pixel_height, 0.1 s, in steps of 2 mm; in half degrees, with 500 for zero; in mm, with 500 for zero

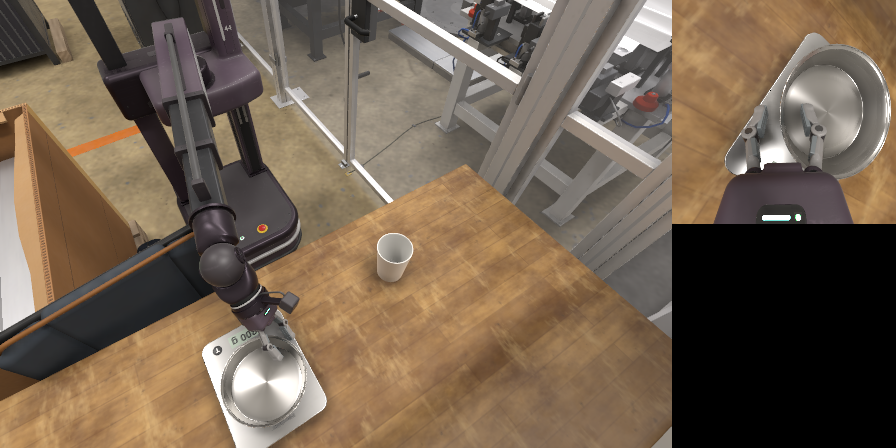R -108 663 196, 46 76 -46, -36 -32 -88, 37. Camera 1559, -1 81 58, 100 1 0

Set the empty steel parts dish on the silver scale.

R281341456500500500500
